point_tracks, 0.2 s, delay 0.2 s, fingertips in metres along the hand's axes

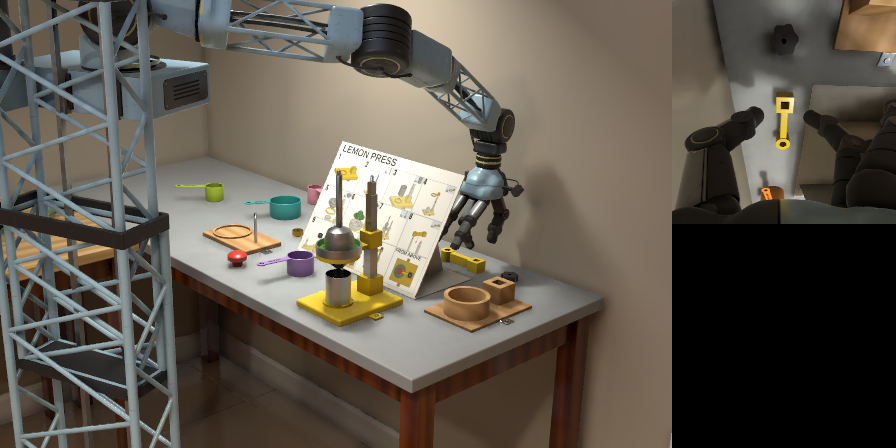R 349 32 2290, -5 95 29, -76 16 -63, 54, tips 0 -40 176, 30 124 157, 0 38 178, -30 125 157. Base. Camera 851, 1 -95 -32
0: (484.8, 188.3, 2.255)
1: (490.4, 234.0, 2.314)
2: (469.8, 239.1, 2.267)
3 thumb: (0.000, -0.040, 0.176)
4 index: (0.030, 0.124, 0.157)
5 middle: (0.000, 0.038, 0.178)
6 ring: (-0.030, 0.125, 0.157)
base: (0.000, 0.000, 0.000)

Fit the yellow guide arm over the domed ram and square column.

0: (483.3, 200.3, 2.261)
1: (488.9, 245.6, 2.320)
2: (468.3, 250.9, 2.273)
6 ring: (-0.030, 0.124, 0.158)
